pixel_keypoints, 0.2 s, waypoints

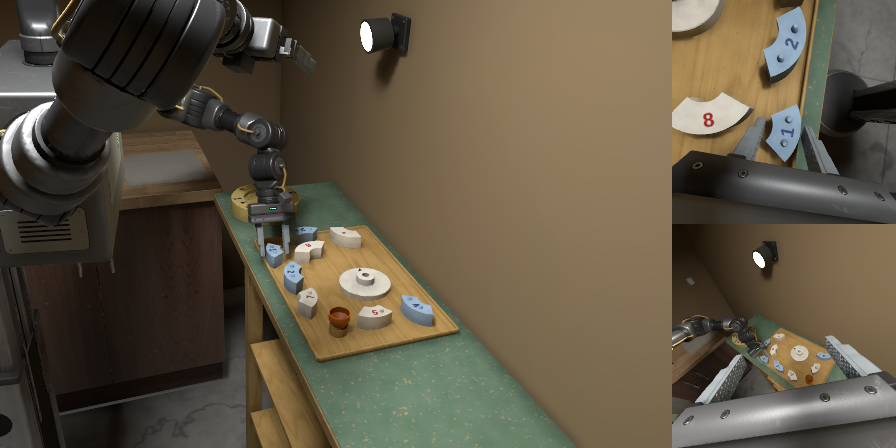R -96 -251 932, 36 10 93, 91 18 -37, 110. L -155 66 1501, 7 99 10, -95 9 -30, 51. Base. Camera 797, 6 -89 -46

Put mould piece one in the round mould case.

L434467500428539502447536498 B500500500
